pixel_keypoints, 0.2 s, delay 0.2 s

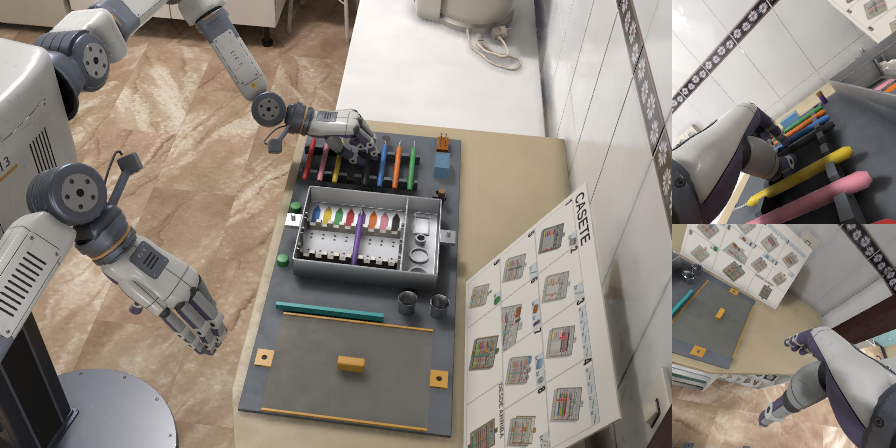R -205 122 1020, -2 71 71, 94 25 -22, 96, tips 15 -12 123, 21 106 124, 4 106 125, -13 107 122, -28 104 102. L 64 -135 1622, 61 62 50, -78 36 51, 5, tips 15 -33 124, 15 -61 125, 7 -44 74, -10 -40 66, -21 -39 59. Base. Camera 1078, 2 -71 -71

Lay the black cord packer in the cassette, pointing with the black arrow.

R329545500 L494340500526403499534397501t500499500i500507500m500500499r500500499l500500500 B500500500
